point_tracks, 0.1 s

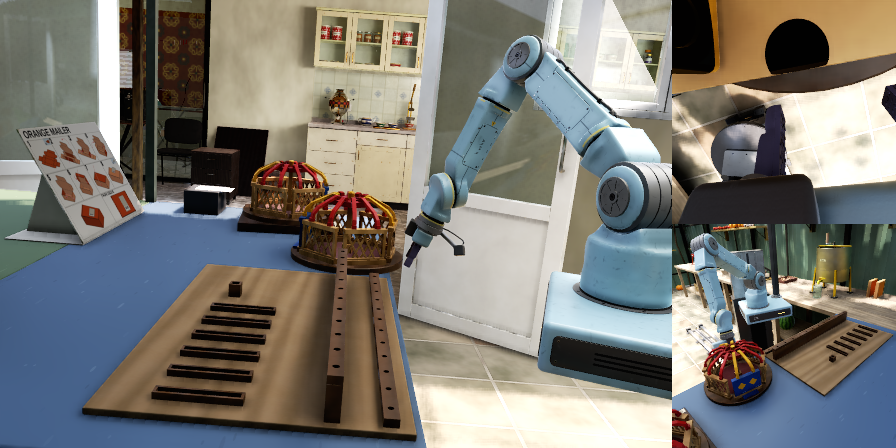R 175 89 1413, -44 86 26, 18 -20 96, 72. Base. Camera 393, 7 -97 -21
0: (431.9, 216.9, 1.382)
1: (406.9, 265.3, 1.369)
2: (409.0, 255.4, 1.457)
base: (0.000, 0.000, 0.000)

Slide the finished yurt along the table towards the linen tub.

0: (428.0, 218.2, 1.382)
1: (402.6, 266.5, 1.369)
2: (405.3, 256.4, 1.457)
